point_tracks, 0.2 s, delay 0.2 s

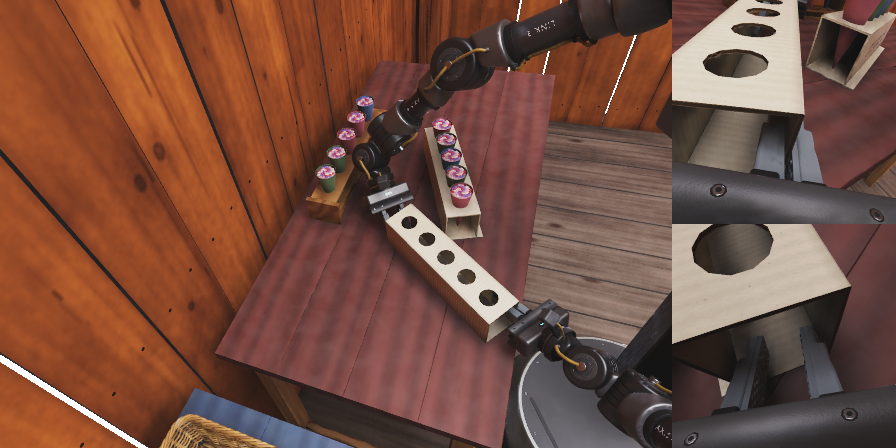R 161 28 1119, 35 94 -2, -93 35 -15, 27. L 337 155 940, -49 -45 75, 84 -47 27, 2. Base. Camera 899, -12 -65 -75
0: (383.1, 188.8, 1.122)
1: (409.3, 231.1, 1.123)
2: (391.8, 237.9, 1.115)
10: (547.7, 335.1, 0.850)
11: (503.0, 295.5, 0.943)
12: (494.8, 301.1, 0.937)
base: (0.000, 0.000, 0.000)

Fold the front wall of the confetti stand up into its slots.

0: (383.6, 191.0, 1.126)
1: (409.4, 233.3, 1.129)
2: (391.9, 240.0, 1.122)
10: (545.0, 337.0, 0.856)
11: (501.2, 296.8, 0.948)
12: (493.7, 301.8, 0.943)
